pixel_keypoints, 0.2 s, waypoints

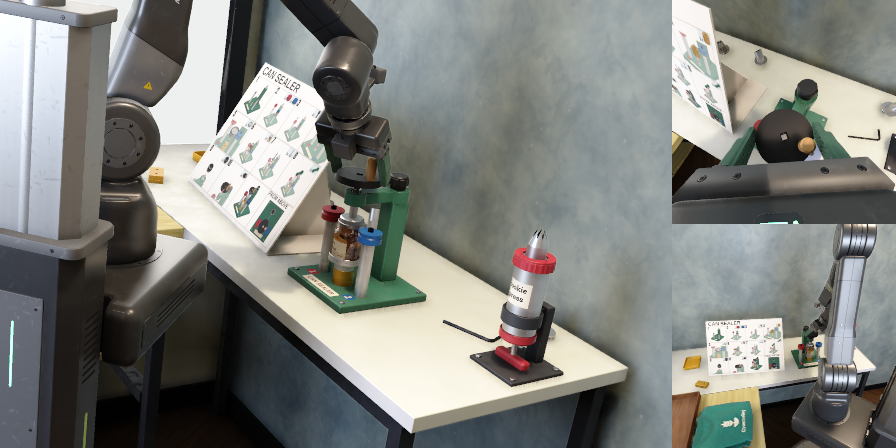R 41 -88 1574, 14 62 77, 89 26 -37, 79. Base. Camera 642, 14 -93 -33

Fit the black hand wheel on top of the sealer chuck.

R513352502499418500546437503 B500500500
